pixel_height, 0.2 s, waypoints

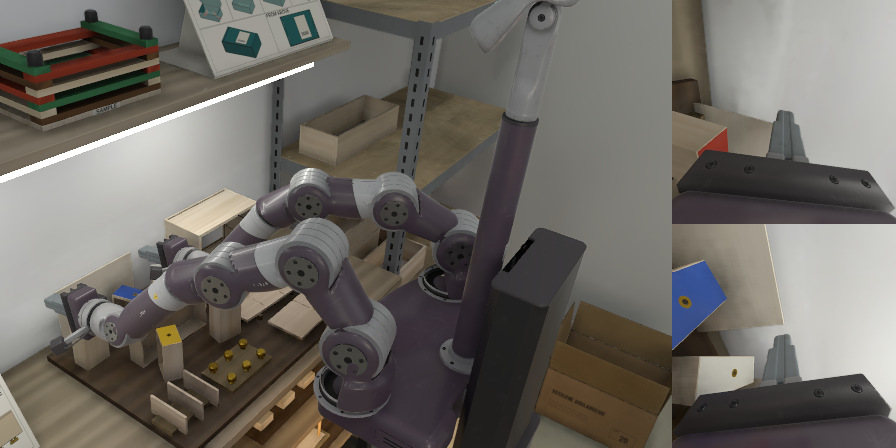R -367 867 1272, -81 22 54, -18 -98 11, 0. L -502 864 1069, -81 22 54, -18 -98 12, 0. Base. Camera 1042, 4 51 86, 100 -8 0

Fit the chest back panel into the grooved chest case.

R138250170499500500500 L049297171501500499501 B500500500
